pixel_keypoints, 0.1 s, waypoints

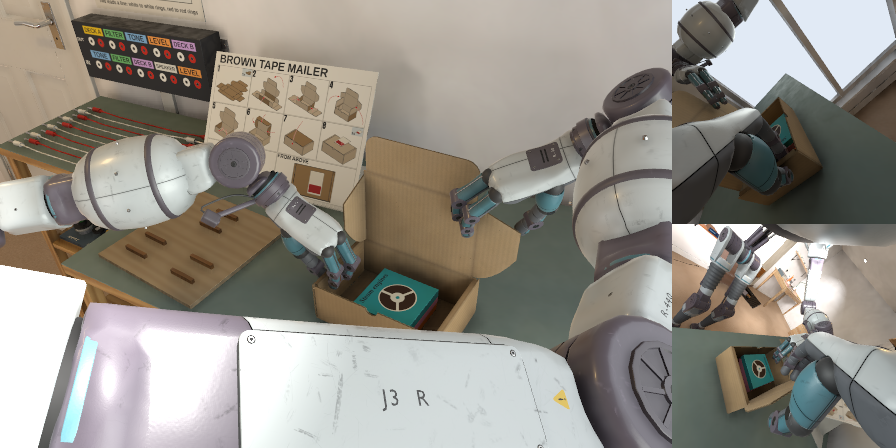R 238 1 841, -13 55 82, -99 -4 -13, 65, tips 21 15 153, 30 100 154, 6 101 154. L -11 89 967, 27 70 66, -82 -19 54, 4, tips 21 -45 153, 29 -68 154, 6 -69 155. Base. Camera 710, -6 -80 -59

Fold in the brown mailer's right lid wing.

R665437493675515486615494514t500500500i500500500m500500500 L471507506487577504496581507t503470488i500519492m501511495 B500500500
